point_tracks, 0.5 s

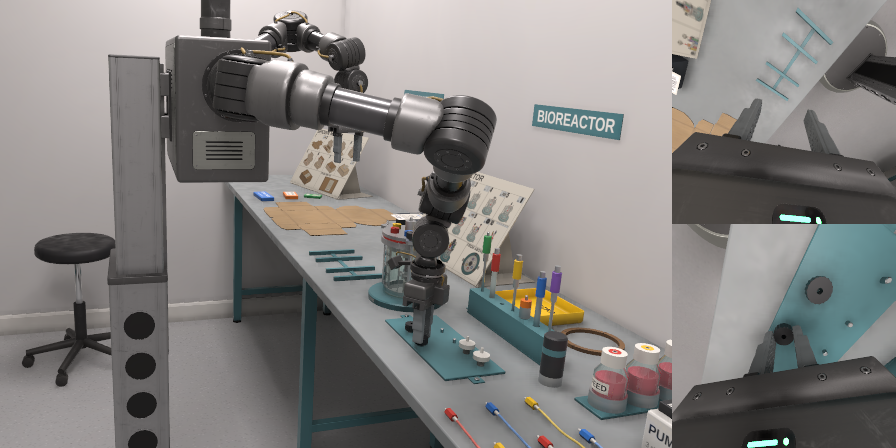R 176 226 1302, -5 97 24, 54 -18 82, 25. L 31 -187 1792, -5 97 24, -76 12 -64, 60. Base. Camera 552, 5 -97 -24
0: (425.7, 277.7, 1.273)
1: (416.0, 336.7, 1.283)
2: (425.4, 329.6, 1.321)
10: (348.3, 113.9, 1.763)
11: (335.3, 157.6, 1.766)
12: (356.6, 156.1, 1.817)
base: (0.000, 0.000, 0.000)

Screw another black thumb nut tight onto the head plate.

0: (426.9, 252.2, 1.267)
1: (418.8, 311.0, 1.282)
2: (424.9, 306.0, 1.310)
